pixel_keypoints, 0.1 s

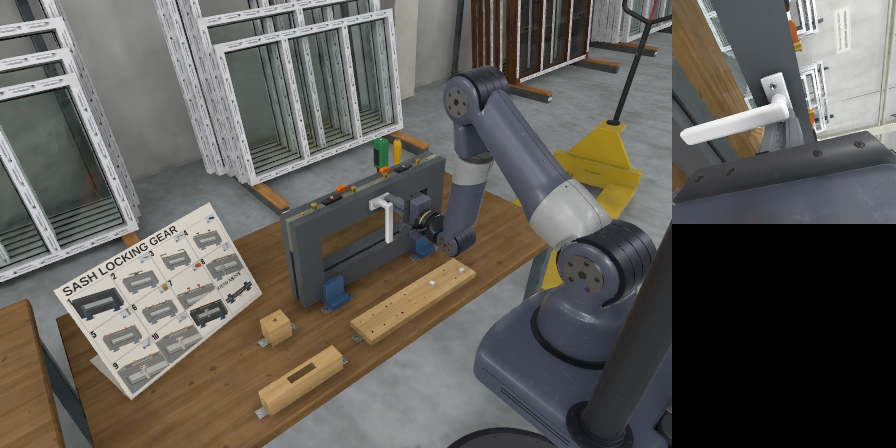R 146 -61 1181, -60 -43 68, -7 -82 -57, 8. Base. Camera 1629, -6 -82 -57

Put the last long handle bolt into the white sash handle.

R586493500553469498553460502 B500500500
